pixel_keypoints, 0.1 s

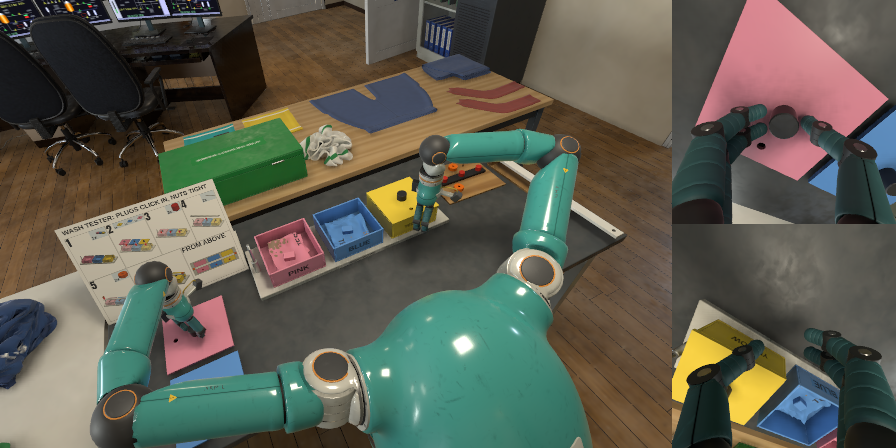R 255 -10 972, 9 70 70, -46 66 -60, 44, tips 0 -31 145, 12 30 147, -12 30 146. L -384 282 918, 8 70 71, 82 35 -44, 37, tips 0 28 146, 12 -27 147, -12 -26 147. Base. Camera 850, -9 -70 -71

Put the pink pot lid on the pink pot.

R592445500591482503584506498t500500500i500501500m500501500 L340619500364660502352647497t500494500i500506500m500505500
